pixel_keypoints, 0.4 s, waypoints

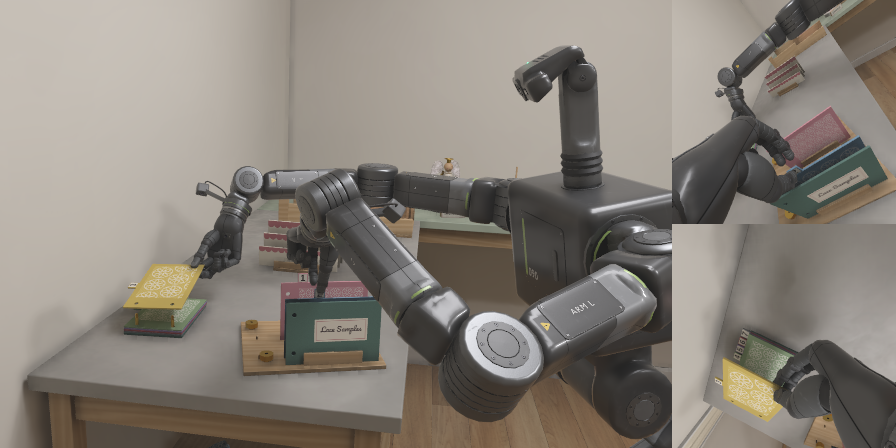R -288 87 1244, -37 44 -82, -2 88 48, 0, tips 14 41 124, 23 53 125, 6 52 126, -10 43 56, -22 42 51. L -27 96 1006, -7 90 43, 17 44 -88, 13, tips 15 -33 124, 23 -61 125, 6 -61 125, -10 -40 66, -21 -39 60. Base. Camera 477, 4 -97 -23

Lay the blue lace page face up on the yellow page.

R391539507360569506360581505t506542474i496480490m498476485r500500499l500500500 L486505505485610503481593507t500501500i500500500m500500500r500500500l500500500
